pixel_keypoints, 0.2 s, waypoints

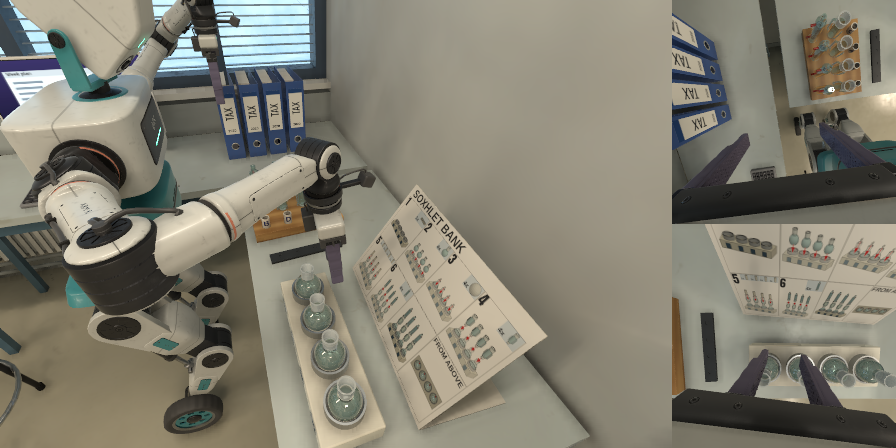R -4 90 675, 10 76 64, 19 62 -76, 58. L -374 -420 1003, -2 77 64, 32 61 -73, 128. Base. Camera 672, 2 -77 -63

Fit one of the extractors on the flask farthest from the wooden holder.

R480440667482482650498510666 L375241500384315499382294500 B499500500
